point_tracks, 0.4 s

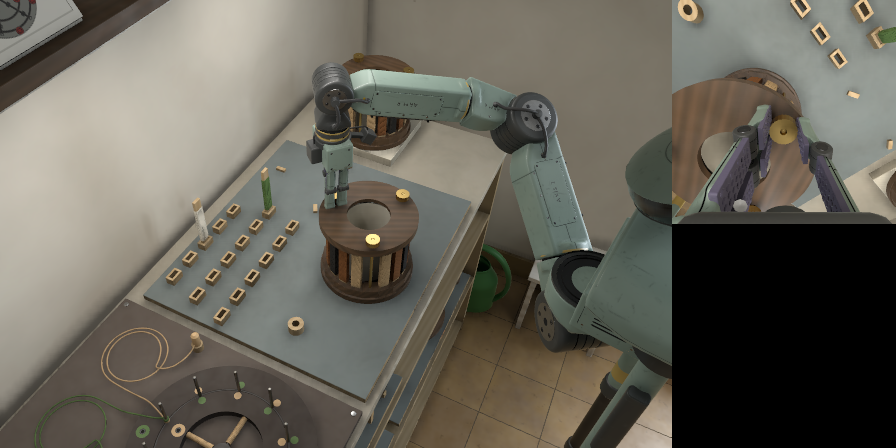R -7 -62 1247, 0 70 72, -35 -67 65, 25. Base. Camera 1916, 0 -70 -72
0: (331.4, 145.1, 1.161)
1: (335.4, 199.3, 1.232)
2: (327.7, 185.1, 1.261)
base: (0.000, 0.000, 0.000)

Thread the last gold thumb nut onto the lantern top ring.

0: (331.1, 145.8, 1.163)
1: (342.9, 199.3, 1.235)
2: (320.1, 186.4, 1.262)
